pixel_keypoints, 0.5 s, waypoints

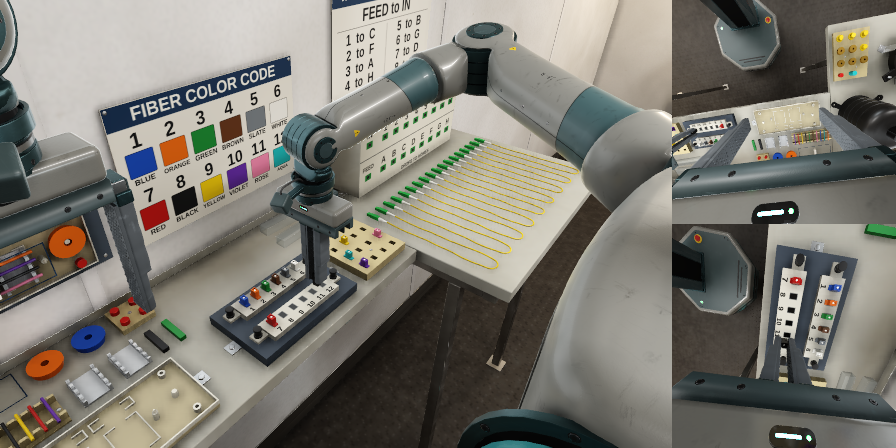R -36 89 848, 0 82 57, -77 -36 53, 11. L -231 99 404, 0 83 56, -65 43 -63, 128. Base. Camera 627, 0 -83 -56

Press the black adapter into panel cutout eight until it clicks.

R440529441449616448440608442 L179500499141754499310603499 B500500500
